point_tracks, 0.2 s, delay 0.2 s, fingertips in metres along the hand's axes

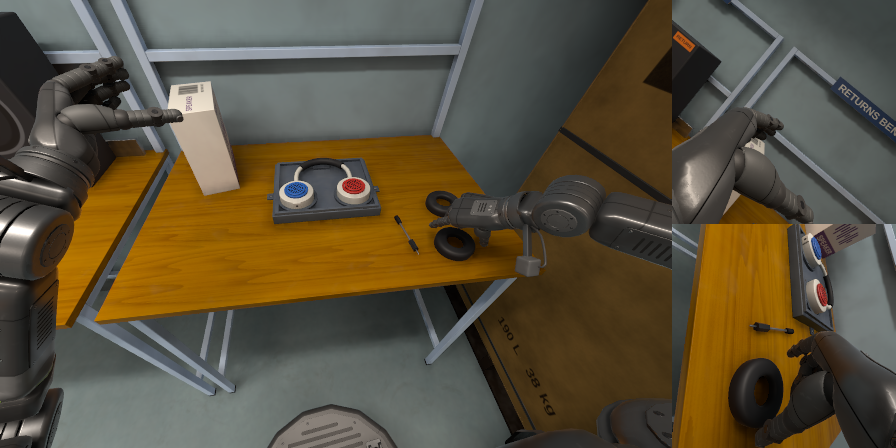R 276 21 588, 17 37 91, -88 -35 31, 69, tips 15 -11 123, 15 103 124, 6 44 74, -10 40 66, -21 39 60. L -256 -176 344, 59 -58 56, 76 63 -15, 96, tips 15 12 123, 21 -106 124, 4 -106 125, -13 -107 122, -28 -104 102. Base. Camera 491, 1 -68 -73
0: (473.1, 210.5, 0.478)
1: (477.1, 239.5, 0.574)
2: (436.7, 225.2, 0.602)
3 thumb: (0.015, -0.011, 0.123)
4 index: (0.015, 0.103, 0.124)
5 middle: (0.006, 0.044, 0.074)
6 ring: (-0.010, 0.040, 0.066)
7 little: (-0.021, 0.039, 0.060)
10: (28.2, 123.2, 0.276)
11: (170.9, 115.0, 0.335)
12: (114.0, 66.6, 0.352)
13 thumb: (0.015, 0.012, 0.123)
14 index: (0.021, -0.106, 0.124)
15 middle: (0.004, -0.106, 0.125)
16 ring: (-0.013, -0.107, 0.122)
17 little: (-0.028, -0.104, 0.102)
base: (0.000, 0.000, 0.000)

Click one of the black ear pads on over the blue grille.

0: (474.8, 214.3, 0.484)
1: (478.7, 242.7, 0.579)
2: (438.6, 228.1, 0.607)
4 index: (0.015, 0.103, 0.125)
5 middle: (0.006, 0.044, 0.073)
7 little: (-0.021, 0.039, 0.059)
10: (28.6, 123.1, 0.277)
11: (171.0, 114.9, 0.335)
12: (114.2, 66.7, 0.353)
